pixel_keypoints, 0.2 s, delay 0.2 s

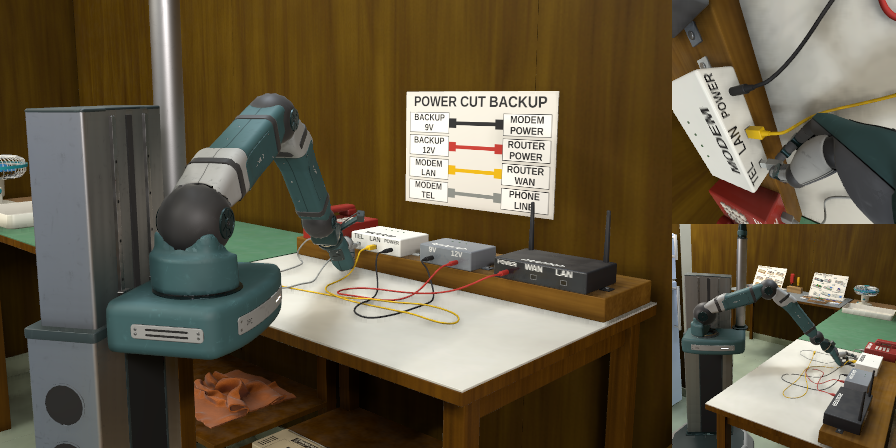R 37 60 1935, 22 -21 95, 14 97 19, 0, tips 15 37 125, 17 58 126, 7 45 63. Base. Camera 453, -1 -98 -17

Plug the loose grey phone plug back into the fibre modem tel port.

R505551501514527501515538501t502515495i502486494m500500500 B500500500
